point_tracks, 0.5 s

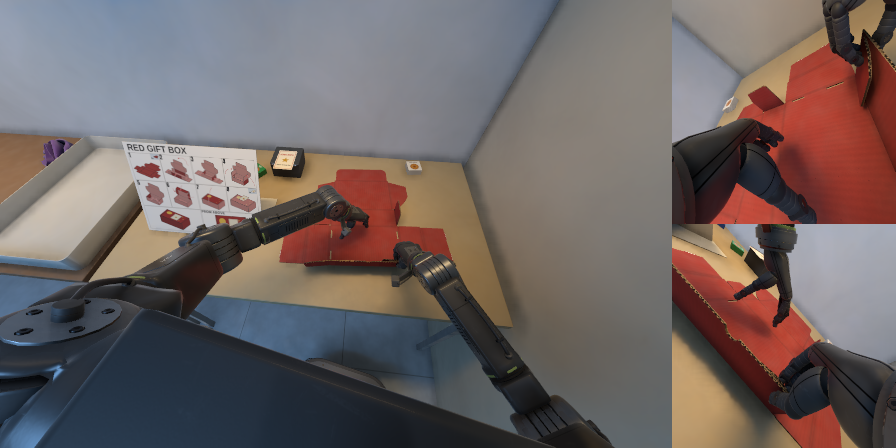R 187 112 696, -1 49 87, -14 -86 49, 3, tips 14 30 104, 17 47 104, 3 43 106, -10 40 102, -24 41 92. L 61 22 775, -6 62 79, -84 39 -37, 81, tips 13 11 103, 18 -89 104, 3 -90 105, -11 -90 102, -24 -88 86. Base. Head 16 54. Camera 1473, 0 -58 -81
0: (408.5, 243.6, 0.591)
1: (398.2, 263.9, 0.690)
2: (396.2, 256.8, 0.701)
3: (0.014, 0.030, 0.104)
4: (0.017, 0.047, 0.104)
5: (0.003, 0.043, 0.106)
6: (-0.010, 0.040, 0.102)
7: (-0.024, 0.041, 0.092)
10: (358.2, 205.3, 0.681)
11: (340.7, 235.8, 0.756)
12: (365.2, 223.7, 0.794)
13: (0.013, 0.011, 0.103)
14: (0.018, -0.089, 0.104)
15: (0.003, -0.090, 0.105)
16: (-0.011, -0.090, 0.102)
17: (-0.024, -0.088, 0.086)
base: (0.000, 0.000, 0.000)
head: (0.283, 0.946)

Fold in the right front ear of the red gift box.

0: (426.1, 232.5, 0.562)
1: (412.9, 257.3, 0.659)
2: (409.1, 244.5, 0.677)
3: (0.013, 0.019, 0.104)
4: (0.017, 0.059, 0.104)
5: (0.003, 0.055, 0.105)
6: (-0.010, 0.055, 0.102)
7: (-0.024, 0.054, 0.092)
10: (358.2, 205.4, 0.681)
11: (340.8, 235.7, 0.757)
12: (365.2, 223.7, 0.794)
13: (0.013, 0.010, 0.103)
14: (0.018, -0.089, 0.105)
15: (0.004, -0.089, 0.106)
